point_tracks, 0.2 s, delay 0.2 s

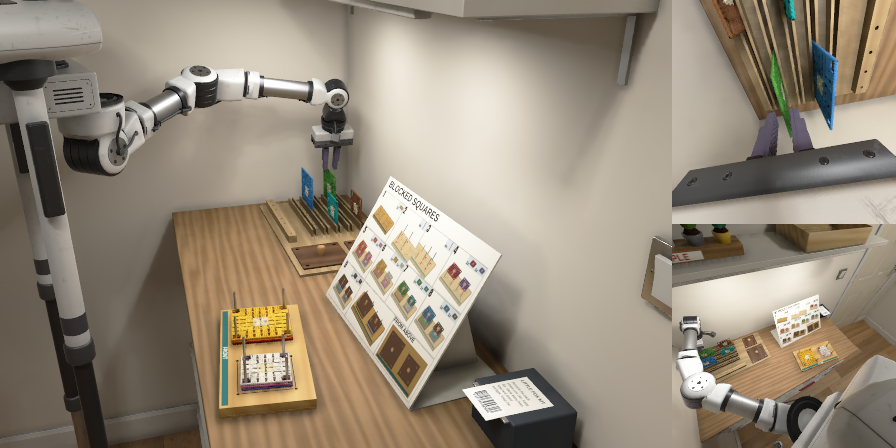R -17 -171 1873, -7 80 60, -95 12 -28, 18. Base. Camera 702, 0 -92 -38
0: (331.9, 127.1, 1.801)
1: (335.2, 163.3, 1.878)
2: (322.7, 164.5, 1.868)
base: (0.000, 0.000, 0.000)

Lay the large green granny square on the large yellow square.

0: (331.3, 132.8, 1.814)
1: (334.7, 168.5, 1.891)
2: (322.2, 169.8, 1.880)
